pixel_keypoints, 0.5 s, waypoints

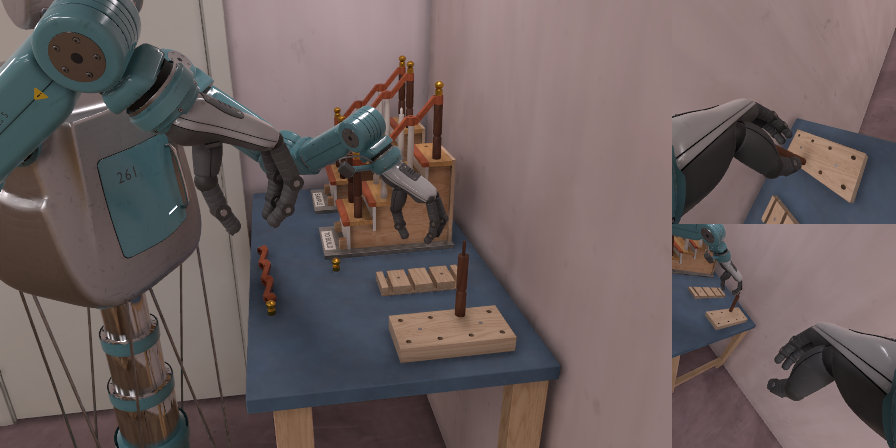R -85 -8 588, 9 88 46, 91 -26 33, 25, tips 15 27 124, 24 67 126, 7 67 126. L 153 19 1096, 8 91 41, -91 -10 40, 32, tips 15 -23 124, 24 -70 125, 7 -71 125. Base. Camera 1597, -4 -91 -42

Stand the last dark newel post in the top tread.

R395315501392497500438478502t500500500i500500500m500500500 L628421527612506524637509530t500500500i500500500m500500500 B500500500
